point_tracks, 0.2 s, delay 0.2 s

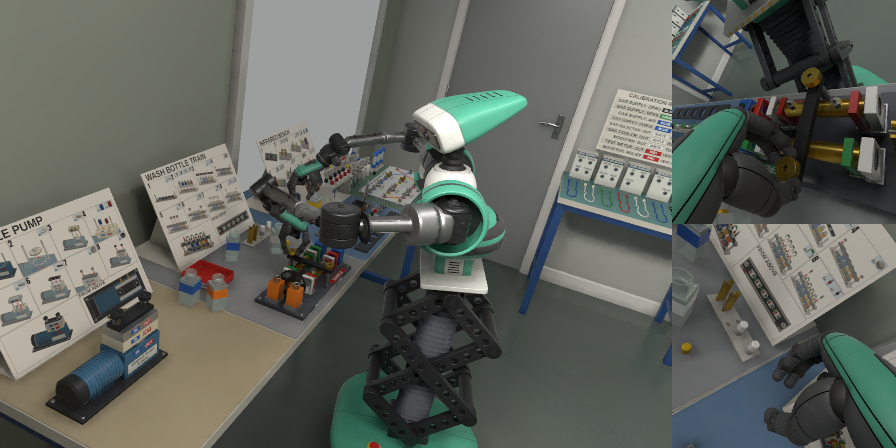R -120 -99 1947, -16 89 42, -98 -9 -19, 29, tips 15 25 124, 24 68 126, 6 69 125, -10 41 66, -21 39 60. L -132 79 1663, -17 89 43, -95 -3 -32, 19, tips 15 -31 124, 24 -64 125, 6 -66 126, -11 -43 56, -22 -42 51. Base. Camera 882, 17 -89 -42
0: (305.4, 162.4, 1.896)
1: (307.6, 195.2, 1.952)
2: (293.8, 193.9, 1.943)
3: (0.015, 0.025, 0.124)
4: (0.024, 0.068, 0.126)
5: (0.006, 0.069, 0.125)
6: (-0.010, 0.041, 0.066)
7: (-0.021, 0.039, 0.060)
10: (296.4, 213.5, 1.611)
11: (284.4, 249.4, 1.656)
12: (296.9, 249.5, 1.669)
13: (0.015, -0.031, 0.124)
14: (0.024, -0.064, 0.125)
15: (0.006, -0.066, 0.126)
16: (-0.011, -0.043, 0.056)
17: (-0.022, -0.042, 0.051)
base: (0.000, 0.000, 0.000)

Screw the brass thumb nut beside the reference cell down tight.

0: (305.4, 162.4, 1.896)
1: (307.6, 195.3, 1.951)
2: (293.8, 194.0, 1.942)
7: (-0.021, 0.039, 0.059)
10: (296.2, 213.2, 1.611)
11: (283.2, 248.5, 1.659)
12: (298.0, 250.0, 1.666)
13: (0.015, -0.029, 0.124)
14: (0.025, -0.067, 0.125)
15: (0.006, -0.068, 0.126)
16: (-0.010, -0.043, 0.056)
17: (-0.021, -0.041, 0.051)
